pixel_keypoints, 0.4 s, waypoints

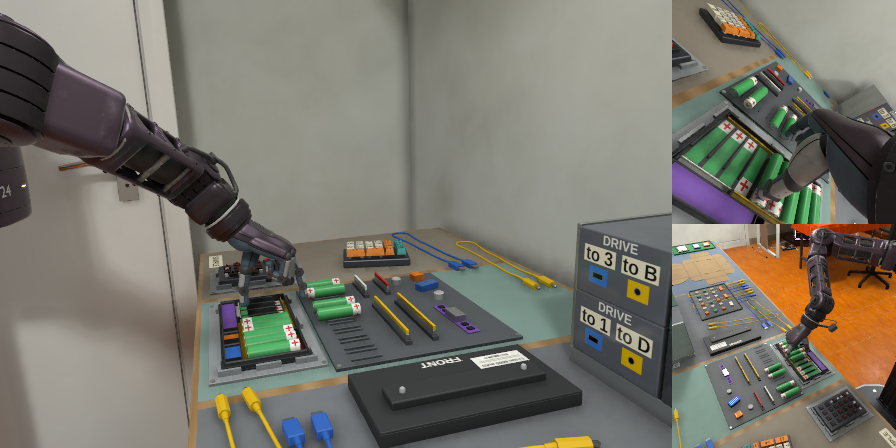R -88 101 692, 5 97 22, 97 -10 23, 50, tips 13 -3 104, 12 82 105, 5 37 54, -8 35 48, -18 33 44. Base. Camera 290, -5 -97 -22

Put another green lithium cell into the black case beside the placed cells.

R479462623463575621503567617t500499500i500500500m500499507r500499505l500500505 B500500500
